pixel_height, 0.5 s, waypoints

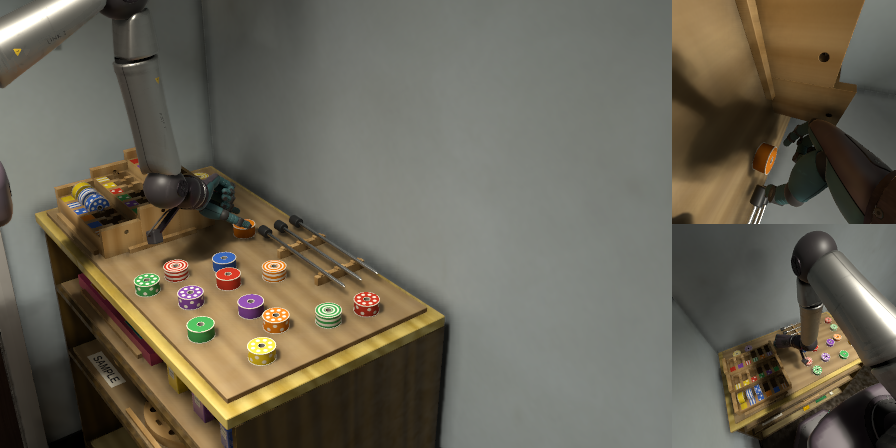R -196 732 1434, 77 57 28, -38 7 92, 43, tips 15 7 124, 15 87 126, 6 43 74, -10 40 66, -21 39 59. Base. Camera 784, 0 46 89, 100 0 0

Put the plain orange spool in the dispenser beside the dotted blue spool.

R239226029500500500493t500506500i500495500m500500500r500500500l500500500 B500499500
